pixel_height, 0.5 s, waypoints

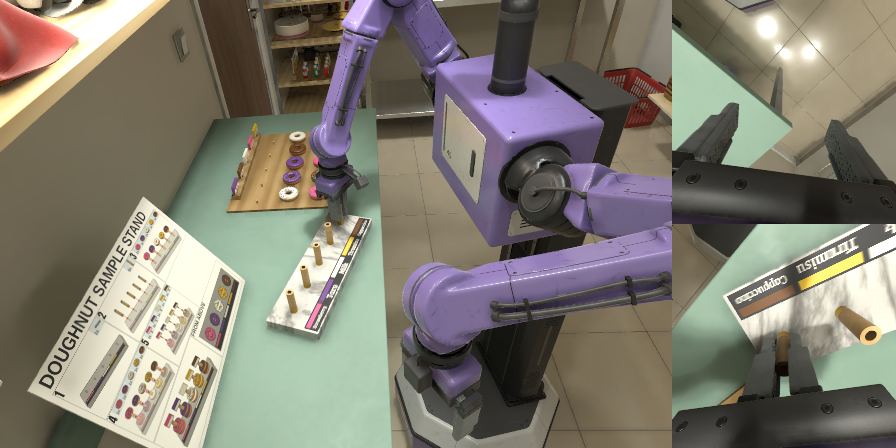R -63 719 879, 0 100 0, -56 0 -83, 15. L 81 609 321, 0 100 0, 51 0 -86, 94. Base. Camera 780, -6 65 76, 100 10 0

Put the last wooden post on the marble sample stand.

R338212060500554500494 L436397171500500500500 B500500500
